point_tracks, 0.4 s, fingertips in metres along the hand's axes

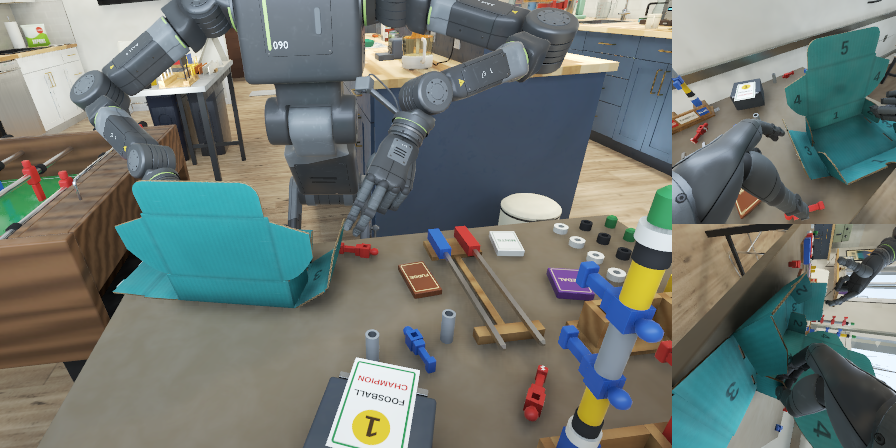R -274 66 723, -8 93 -36, 99 2 -15, 0, tips 15 42 122, 23 54 124, 5 54 123, -10 43 56, -22 41 51. L 39 -27 701, -42 73 55, 17 -53 83, 96, tips 15 12 123, 24 -106 124, 7 -106 125, -10 -40 66, -22 -39 60. Base. Camera 450, -5 -87 -48
0: (196.0, 198.9, 0.767)
1: (177.5, 259.3, 0.725)
2: (187.9, 259.7, 0.722)
3 thumb: (0.015, 0.042, 0.122)
4 index: (0.023, 0.054, 0.124)
5 middle: (0.005, 0.054, 0.123)
6 ring: (-0.010, 0.043, 0.056)
7 little: (-0.022, 0.041, 0.051)
10: (391.3, 150.4, 0.636)
11: (361.3, 191.9, 0.750)
12: (353.0, 225.0, 0.653)
13 thumb: (0.015, 0.012, 0.123)
14 index: (0.024, -0.106, 0.124)
15 middle: (0.007, -0.106, 0.125)
16 ring: (-0.010, -0.040, 0.066)
17 little: (-0.022, -0.039, 0.060)
base: (0.000, 0.000, 0.000)

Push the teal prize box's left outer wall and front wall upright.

0: (196.4, 200.6, 0.768)
1: (178.2, 261.1, 0.728)
2: (188.5, 261.5, 0.725)
3 thumb: (0.023, 0.067, 0.108)
4 index: (0.021, 0.040, 0.118)
5 middle: (0.006, 0.045, 0.119)
7 little: (-0.021, 0.041, 0.051)
10: (387.8, 191.0, 0.676)
11: (356.9, 223.9, 0.788)
12: (352.6, 260.8, 0.691)
17 little: (-0.021, -0.039, 0.059)
